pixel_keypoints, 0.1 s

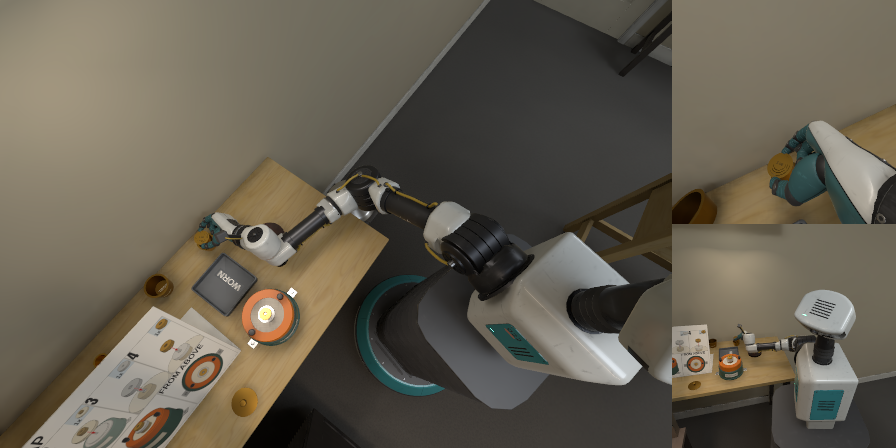R -382 39 902, -78 45 43, -33 -89 32, 21, tips 15 23 124, 14 73 125, 6 45 63, -10 43 56, -22 42 51. Base. Camera 1792, 2 -35 -94

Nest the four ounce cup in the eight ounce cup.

R395491503369525506367513500t502515496i503485497m500499501r500500500l501500500 B500500500
